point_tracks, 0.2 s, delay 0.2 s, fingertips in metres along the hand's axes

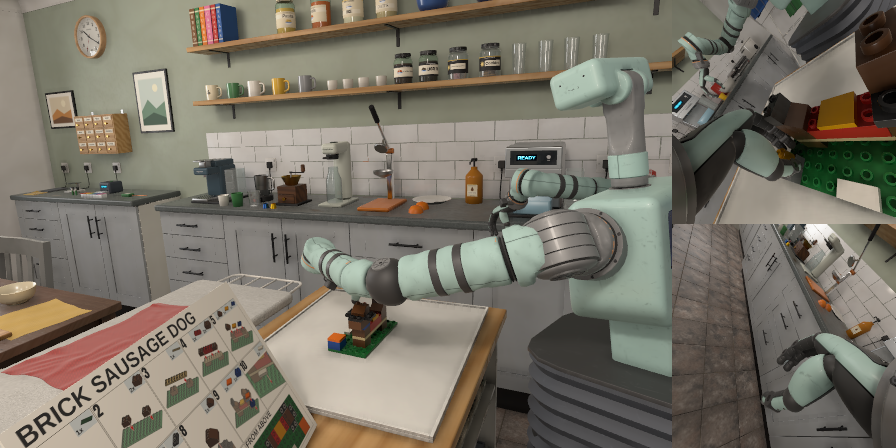R 510 32 1488, 3 97 24, -29 -22 93, 40, tips 13 13 104, 20 66 105, 5 66 105. L 83 223 1217, 18 95 26, -94 24 -23, 17, tips 12 -23 105, 20 -50 104, 5 -56 105. Base. Camera 1385, -6 -97 -22
0: (500.5, 195.5, 1.459)
1: (504.5, 235.8, 1.460)
2: (492.7, 231.1, 1.516)
3 thumb: (0.013, 0.013, 0.104)
4 index: (0.020, 0.066, 0.105)
5 middle: (0.005, 0.066, 0.105)
10: (359.8, 266.9, 1.186)
11: (360.8, 312.5, 1.212)
12: (374.3, 308.5, 1.221)
13 thumb: (0.012, -0.023, 0.105)
14 index: (0.020, -0.050, 0.104)
15 middle: (0.005, -0.056, 0.105)
base: (0.000, 0.000, 0.000)

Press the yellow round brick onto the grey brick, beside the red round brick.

0: (500.5, 195.6, 1.459)
1: (504.5, 235.8, 1.460)
2: (492.6, 231.1, 1.516)
3 thumb: (0.012, 0.013, 0.104)
10: (359.6, 266.3, 1.186)
11: (359.5, 312.3, 1.212)
12: (375.2, 307.6, 1.221)
13 thumb: (0.012, -0.021, 0.104)
14 index: (0.020, -0.056, 0.105)
15 middle: (0.005, -0.057, 0.105)
